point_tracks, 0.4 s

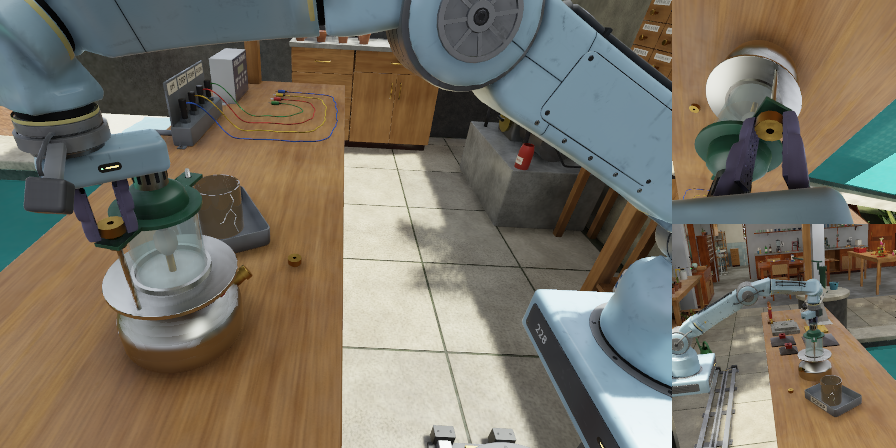R -242 3 387, -5 83 55, -82 28 -50, 23. Base. Camera 460, 5 -83 -55
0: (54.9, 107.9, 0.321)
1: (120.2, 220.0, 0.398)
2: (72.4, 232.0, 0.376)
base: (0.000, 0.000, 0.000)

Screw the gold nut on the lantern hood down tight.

0: (60.2, 103.4, 0.328)
1: (113.5, 223.0, 0.391)
2: (86.3, 217.0, 0.397)
